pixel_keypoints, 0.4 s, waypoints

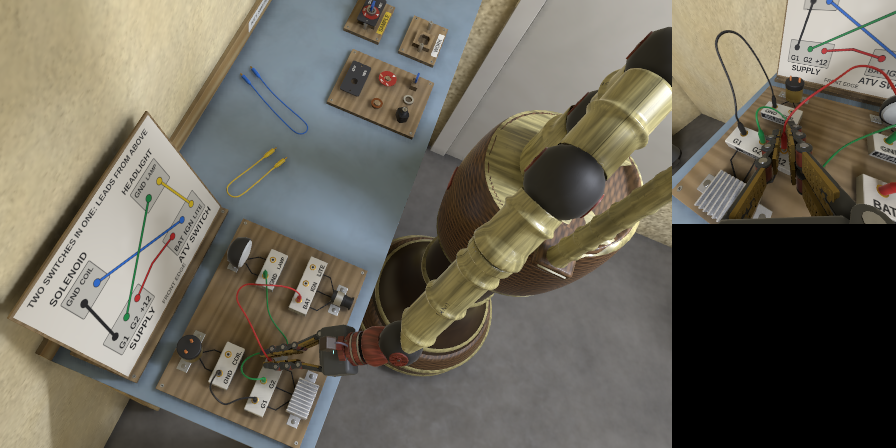R -129 277 1130, -90 20 39, -6 -94 35, 9. Base. Camera 2127, 15 -39 -91

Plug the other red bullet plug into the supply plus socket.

R492691508441707510441693507 B500500500
